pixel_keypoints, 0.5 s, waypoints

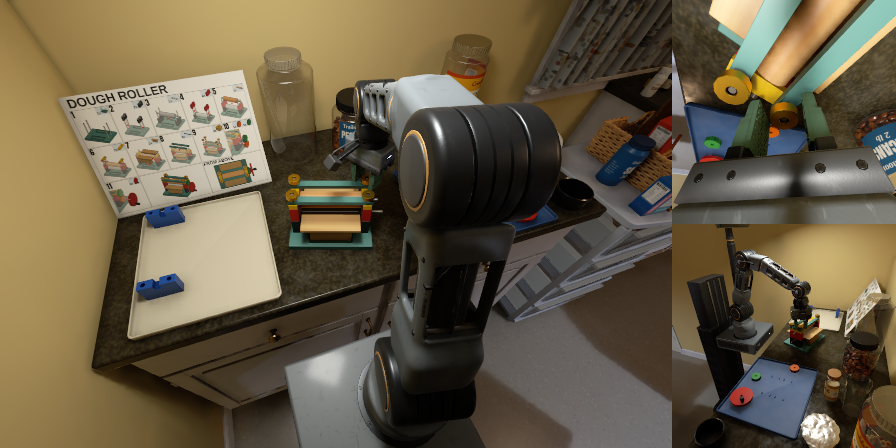R 72 -106 674, 0 63 78, -74 -52 42, 37. Base. Camera 602, 0 -63 -78

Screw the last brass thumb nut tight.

R535363500534431516525429484 B500500500
